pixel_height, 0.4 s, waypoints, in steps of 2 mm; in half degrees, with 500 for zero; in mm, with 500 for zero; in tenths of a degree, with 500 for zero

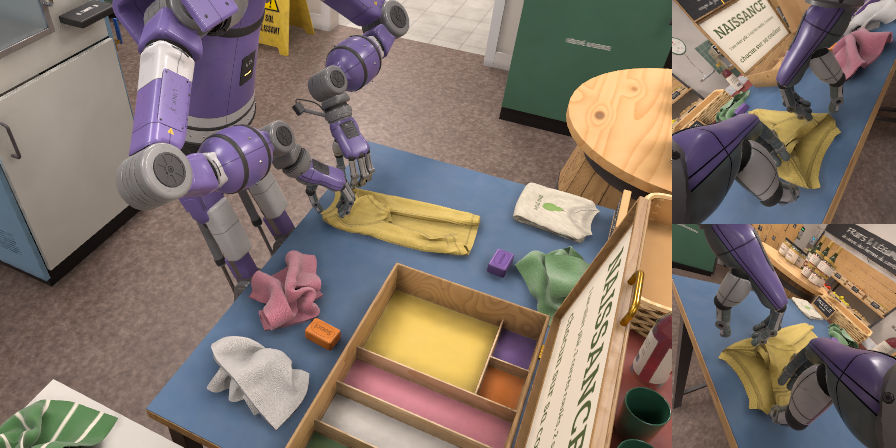R -11 856 1021, 5 100 0, 99 -5 9, 29, tips 15 26 124, 21 69 125, 4 71 125, -12 72 122. L 34 856 1125, 3 100 -4, -55 5 83, 33, tips 15 -23 125, 21 -71 125, 4 -71 125, -12 -71 122. Base. Camera 1699, 0 66 75, 100 0 0

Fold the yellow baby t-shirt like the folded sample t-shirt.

R328209418500500500504t500496501i500501501m500499500r500500500 L348180418501499500499t500501499i500500500m500499499r500500500 B500500500
